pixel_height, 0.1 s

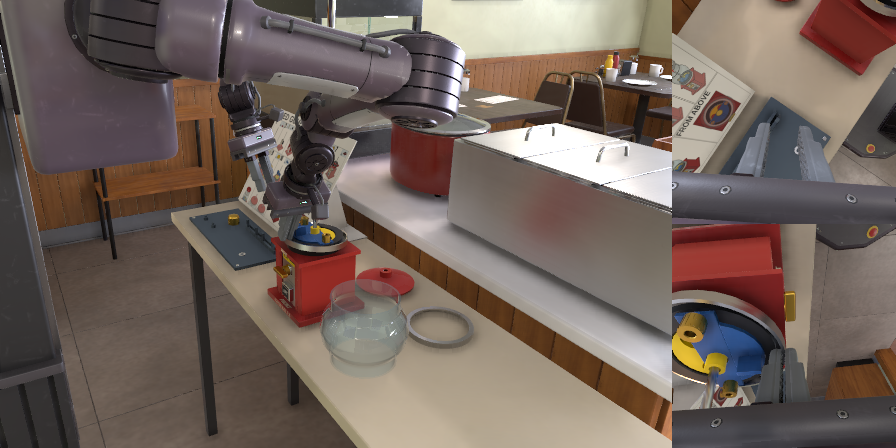R -91 448 1011, -26 90 35, -86 -4 -52, 2. L -156 434 1253, 30 94 -18, -50 0 -86, 27. Base. Camera 618, 1 39 92, 100 -1 0

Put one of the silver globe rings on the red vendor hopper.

R285233168500500500510 B500500500
